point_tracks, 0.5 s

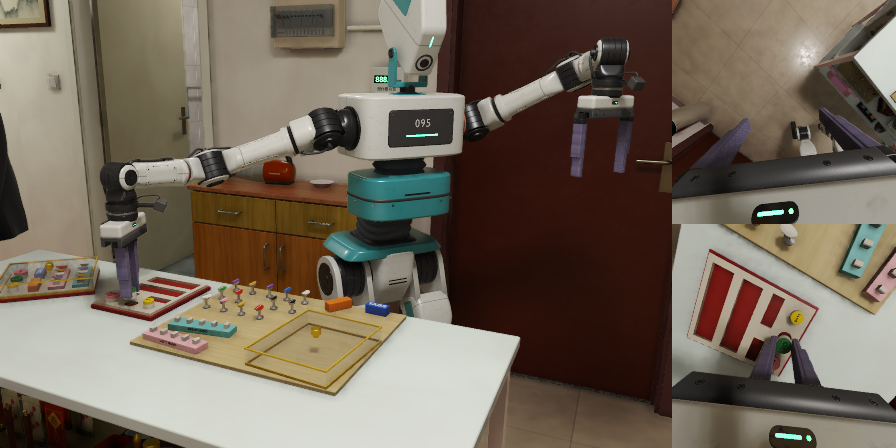R -465 148 1377, 1 97 25, -11 25 -96, 27. L 604 -126 1401, 0 97 25, -90 11 -43, 128. Base. Camera 538, 0 -97 -25
0: (124.1, 237.4, 1.346)
1: (133.6, 284.8, 1.399)
2: (124.4, 292.2, 1.354)
10: (603.3, 115.5, 1.371)
11: (574.1, 170.7, 1.369)
12: (619.9, 166.2, 1.433)
base: (0.000, 0.000, 0.000)

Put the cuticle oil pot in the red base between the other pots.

0: (125.1, 240.4, 1.348)
1: (133.7, 288.0, 1.399)
2: (125.1, 295.0, 1.356)
10: (603.4, 115.4, 1.371)
11: (574.1, 170.5, 1.369)
12: (619.9, 166.1, 1.433)
